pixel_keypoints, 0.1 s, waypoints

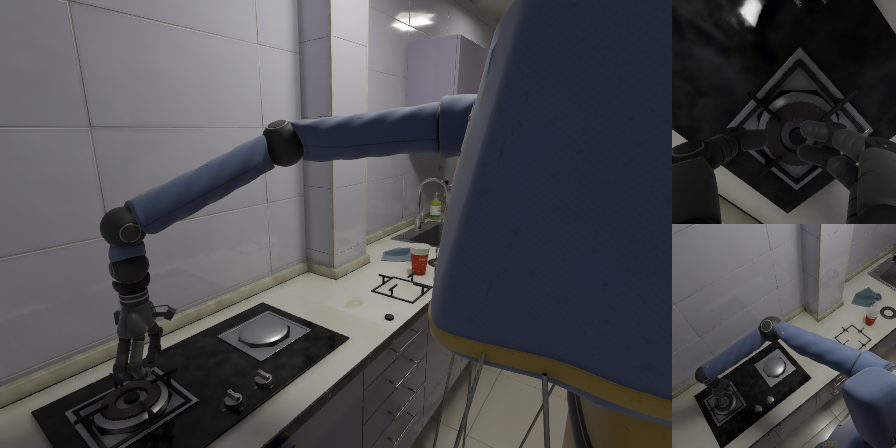R -461 350 879, 1 97 25, 5 25 -97, 36, tips 0 -30 159, 15 28 160, -15 28 160. Base. Camera 637, -1 -97 -25

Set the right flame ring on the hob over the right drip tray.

R336624566348676565337698561t500500500i500500500m500500500 B500500500
